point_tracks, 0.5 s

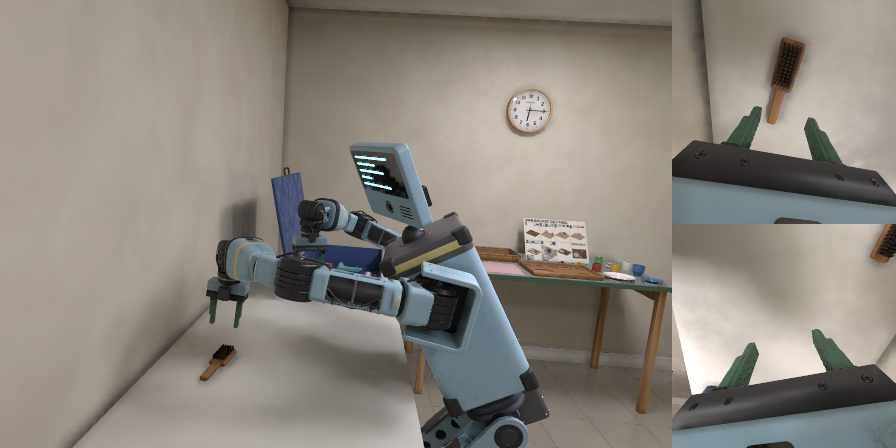R -96 161 1638, -6 99 15, -93 0 -37, 76. L -324 282 1384, -15 97 17, 98 16 -7, 61. Base. Camera 662, 6 -99 -16
0: (309.0, 235.5, 1.620)
1: (320.1, 269.3, 1.656)
2: (293.7, 270.2, 1.621)
10: (228.1, 280.6, 1.364)
11: (237.0, 322.4, 1.382)
12: (210.1, 317.5, 1.387)
base: (0.000, 0.000, 0.000)

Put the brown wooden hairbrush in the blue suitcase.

0: (309.0, 235.5, 1.620)
1: (320.2, 269.3, 1.656)
2: (293.7, 270.2, 1.621)
10: (214.1, 293.1, 1.389)
11: (224.3, 333.8, 1.407)
12: (197.7, 329.8, 1.412)
